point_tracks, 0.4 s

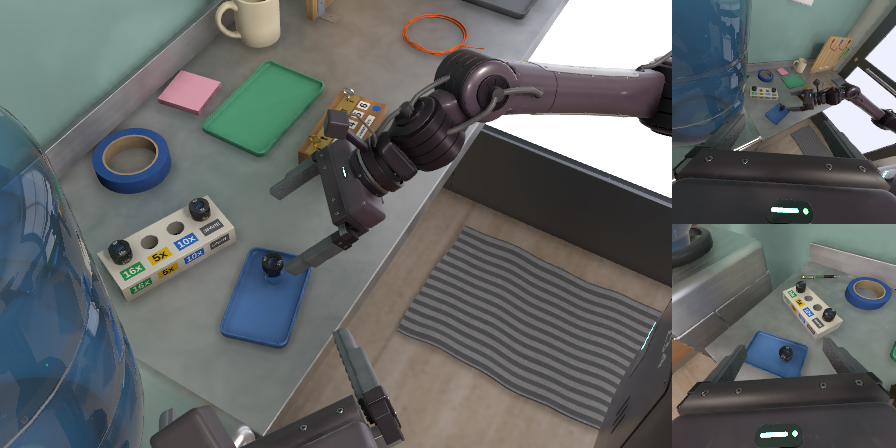R -58 3 912, -77 50 39, -20 -77 60, 110. L -47 105 466, -20 -36 91, 91 -42 3, 110. Camera 834, 0 -61 -79
0: (364.8, 174.1, 0.866)
1: (296.8, 268.1, 0.873)
2: (279.7, 186.4, 0.951)
10: (286.2, 531.8, 0.356)
11: (353.5, 346.2, 0.467)
12: (165.9, 434.8, 0.464)

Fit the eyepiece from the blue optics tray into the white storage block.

0: (356.2, 195.8, 0.892)
1: (287.6, 273.3, 0.912)
2: (276.5, 217.2, 0.966)
10: (286.0, 532.2, 0.356)
11: (353.3, 346.5, 0.467)
12: (165.5, 435.1, 0.464)
